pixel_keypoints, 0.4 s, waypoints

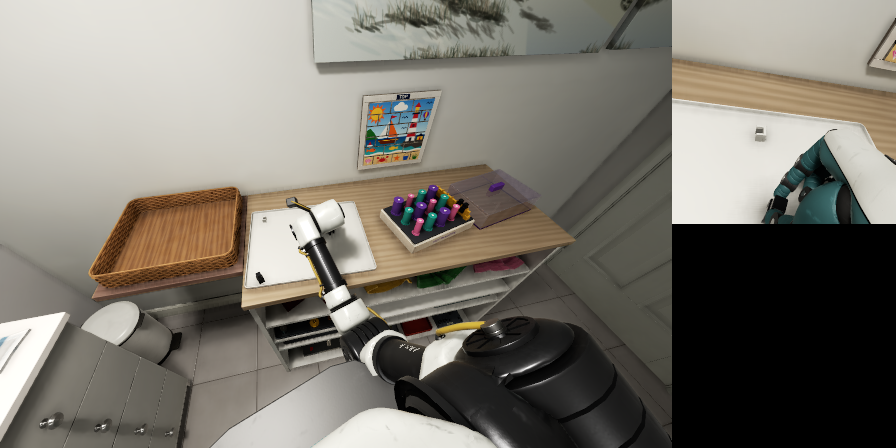R -75 17 810, -34 59 73, 22 -70 67, 2, tips 15 34 124, 16 57 125, 6 44 72, -10 40 64, -21 39 57. Base. Head -29 46. Camera 641, 0 -69 -73

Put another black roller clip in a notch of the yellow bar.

R493451447481489459482486450t501511496i502490496m500500495r500500496l501500497
